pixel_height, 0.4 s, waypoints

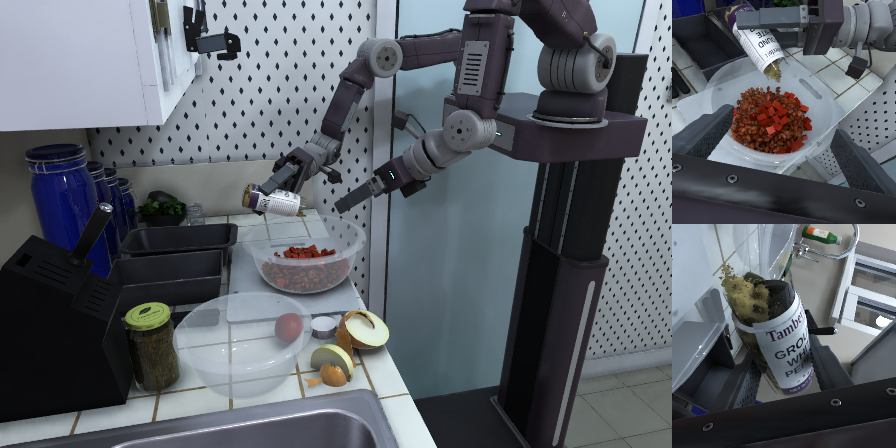R -154 326 926, -48 21 -85, 35 -85 -40, 50. L 47 305 876, -63 60 49, 62 0 79, 108. Camera 528, 0 38 92, 100 0 0

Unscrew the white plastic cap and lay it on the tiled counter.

R258199201499500499490 L359197222500500499500
